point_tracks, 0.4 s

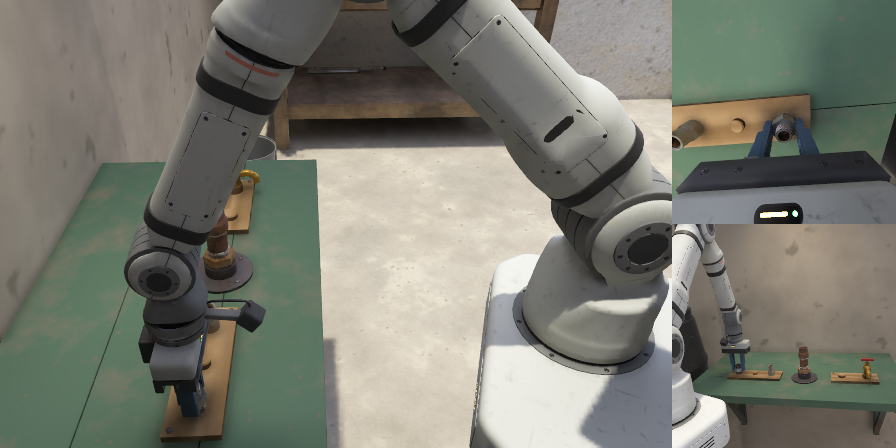R -183 217 738, -1 81 59, 4 59 -81, 31. Base. Camera 647, 1 -81 -58
0: (177.8, 326.7, 0.668)
1: (194.6, 377.3, 0.759)
2: (188.4, 410.3, 0.718)
base: (0.000, 0.000, 0.000)

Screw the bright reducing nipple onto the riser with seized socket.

0: (176.2, 319.2, 0.662)
1: (192.4, 375.4, 0.747)
2: (188.0, 399.2, 0.717)
base: (0.000, 0.000, 0.001)
